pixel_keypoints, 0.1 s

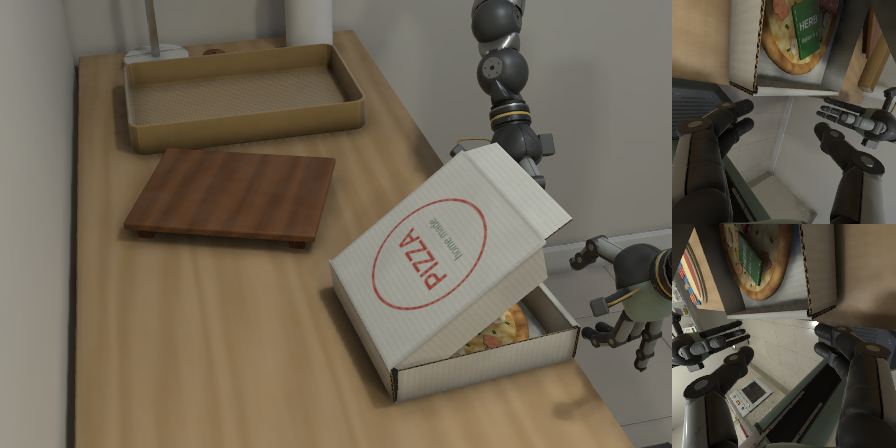R 279 0 1284, 12 97 -19, -9 20 97, 70, tips 0 -45 145, 23 43 147, 0 43 147, -23 103 129. L 333 92 1143, -33 23 92, -33 -94 11, 70, tips 0 45 145, 23 -42 146, 0 -43 147, -23 -102 129. Base. Camera 791, -1 -83 -56

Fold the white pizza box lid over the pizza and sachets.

R683388489706498490687515488t500500500i500500500m500500500 L808568513736542512762643512t500500500i500500500m500500500
